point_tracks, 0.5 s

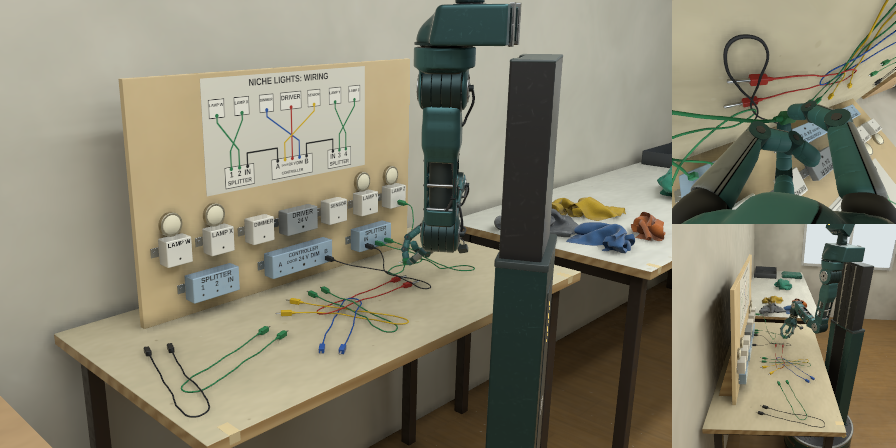R 205 100 2011, -66 75 11, -66 -50 -56, 21, tips 0 30 105, 12 7 149, -11 7 149. Base. Camera 735, -1 -96 -28
0: (438.7, 226.6, 1.998)
1: (413.9, 262.7, 2.022)
2: (404.9, 255.6, 1.999)
3: (0.000, 0.030, 0.105)
4: (0.012, 0.007, 0.149)
5: (-0.011, 0.007, 0.149)
base: (0.000, 0.000, 0.000)

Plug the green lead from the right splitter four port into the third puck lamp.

0: (422.0, 210.2, 2.005)
1: (398.7, 236.5, 2.082)
2: (391.6, 231.2, 2.076)
3: (0.000, 0.029, 0.105)
4: (-0.006, -0.004, 0.137)
5: (0.006, -0.004, 0.137)
